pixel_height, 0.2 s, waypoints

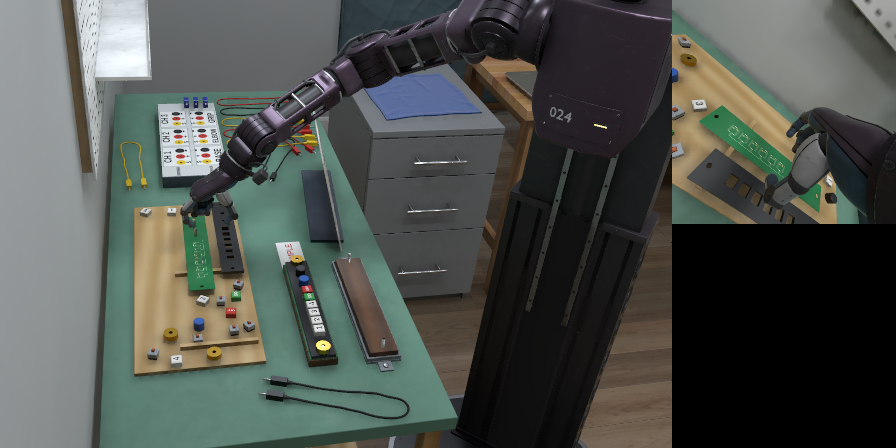R -186 809 1223, 2 100 -5, -97 1 -22, 38, tips 13 5 95, 12 73 97, 5 37 62, -8 34 56, -18 33 50. Base. Camera 896, 4 54 84, 100 -7 0

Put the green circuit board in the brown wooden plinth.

R195232060501500501501t500499501i500500500m500500501r500500499l500500500 B500500500
